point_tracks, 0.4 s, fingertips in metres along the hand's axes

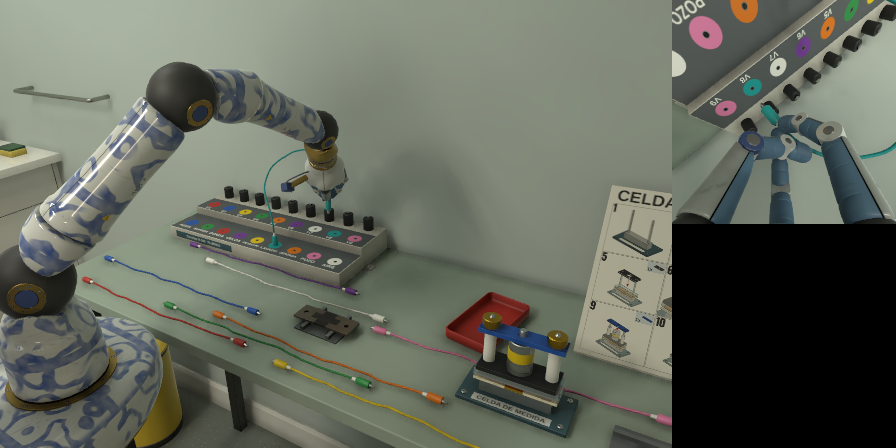R -19 -69 1266, 5 43 90, -1 -90 43, 9, tips 0 22 119, 7 -3 143, -8 -2 142. Base. Camera 626, -5 -91 -41
0: (323.0, 165.6, 1.157)
1: (326.8, 198.4, 1.259)
2: (326.8, 187.5, 1.272)
3 thumb: (0.000, 0.022, 0.119)
4 index: (0.007, -0.003, 0.143)
5 middle: (-0.008, -0.002, 0.142)
base: (0.000, 0.000, 0.000)

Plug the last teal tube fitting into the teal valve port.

0: (328.1, 179.9, 1.178)
1: (332.3, 206.2, 1.286)
2: (332.4, 194.6, 1.296)
4 index: (-0.007, -0.004, 0.135)
5 middle: (0.007, -0.004, 0.133)
